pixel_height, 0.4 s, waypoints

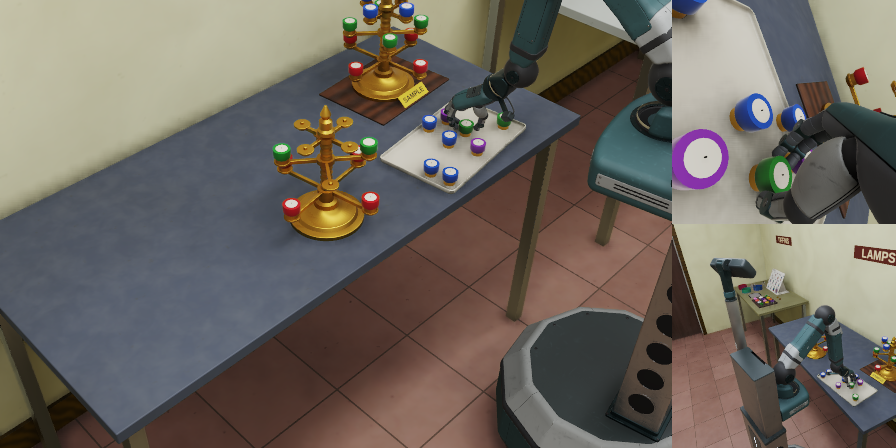R 321 1207 1748, 10 95 29, -95 0 32, 36, tips 15 23 124, 24 73 125, 6 73 125. Base. Camera 1240, 0 66 75, 100 0 0

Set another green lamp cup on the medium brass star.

R466122037500500500496t500501500i500497500m500496500 B500500500
